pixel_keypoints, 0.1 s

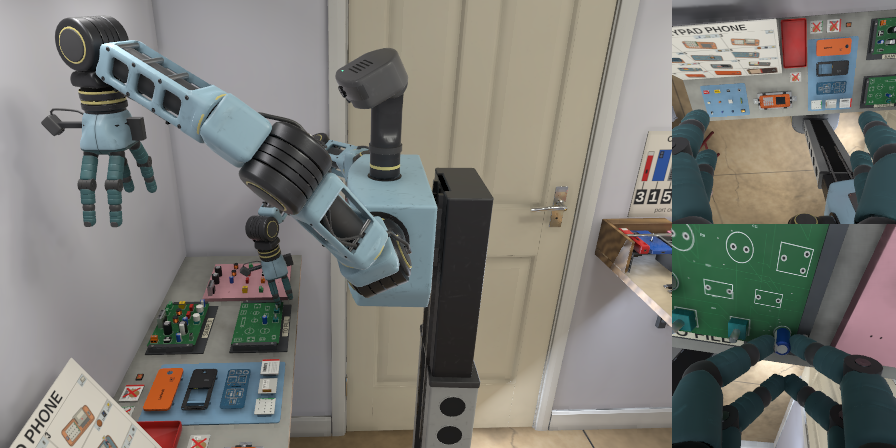R -148 204 1460, 21 87 44, -23 -39 89, 8, tips 18 -13 130, 19 11 131, -19 6 130, -19 -6 130. L -317 -36 770, 1 91 41, 5 -41 91, 112, tips 19 66 131, 19 -66 131, -19 -66 131, -19 66 131. Base. Camera 813, 0 -91 -41

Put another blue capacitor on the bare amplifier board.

R436554500447609503446605498t500506498i500489495m500491496r500509496 L272343500305440500267489500 B500500500
